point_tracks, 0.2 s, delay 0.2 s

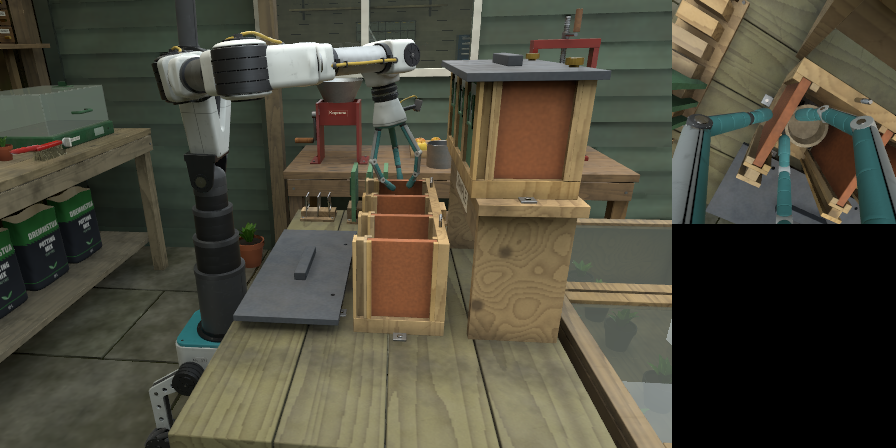R 157 -99 1165, 21 91 35, -11 38 -92, 32, tips 0 -23 200, 19 12 200, -19 12 199. Base. Camera 500, -2 -93 -36
0: (391.1, 134.0, 1.123)
1: (399.4, 179.2, 1.189)
2: (399.8, 185.6, 1.141)
3: (0.000, -0.023, 0.200)
4: (0.019, 0.012, 0.200)
5: (-0.019, 0.012, 0.199)
base: (0.000, 0.000, 0.000)

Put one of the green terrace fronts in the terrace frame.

0: (390.6, 112.2, 1.134)
1: (399.9, 158.2, 1.199)
2: (394.7, 164.3, 1.153)
4: (0.020, 0.011, 0.199)
5: (-0.019, 0.011, 0.199)
